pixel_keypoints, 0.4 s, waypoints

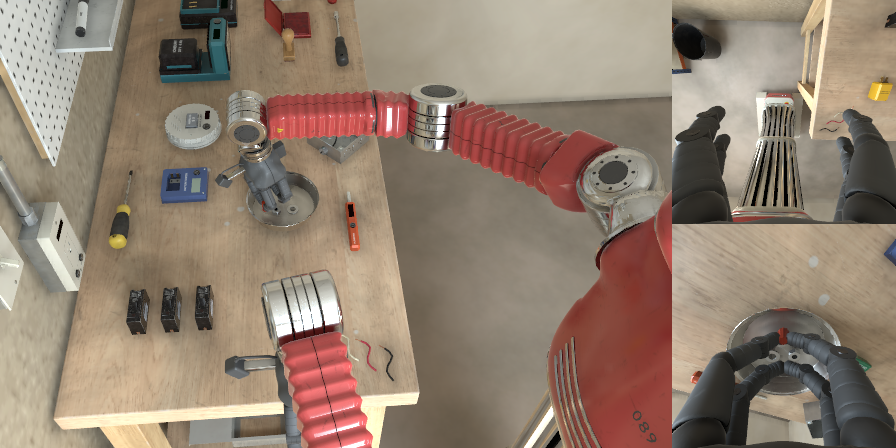R -130 -52 1314, 10 55 83, -57 -65 50, 4, tips 19 -10 145, 18 10 144, -18 5 143, -18 -5 143. L -36 233 842, -1 62 78, -8 -78 62, 126, tips 18 74 147, 18 -74 147, -18 -74 147, -18 74 147. Camera 1055, 1 -62 -78

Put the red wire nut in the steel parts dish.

R425415512439473512433465510t500515493i500480490m500484492r500516492 L468704500
